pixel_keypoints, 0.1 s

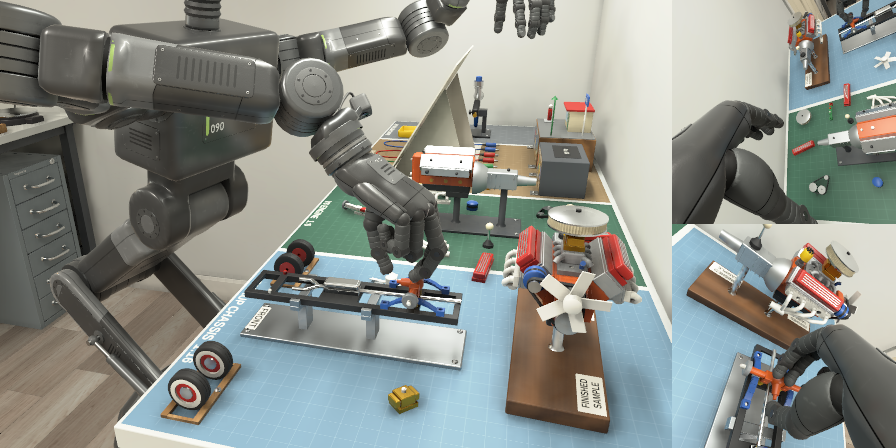R 79 49 666, 6 93 36, 89 12 -44, 23, tips 15 26 124, 23 64 124, 6 64 124, -10 40 66, -21 39 59. L 308 -344 999, 2 93 37, -12 -37 92, 96, tips 15 12 123, 21 -106 124, 4 -106 125, -13 -107 122, -28 -104 102. Base. Camera 1181, -2 -93 -38

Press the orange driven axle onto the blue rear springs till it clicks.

R564426506544566508581577507t500499500i500504502m501504502l500500500 L680117499660205499688210499 B500500500
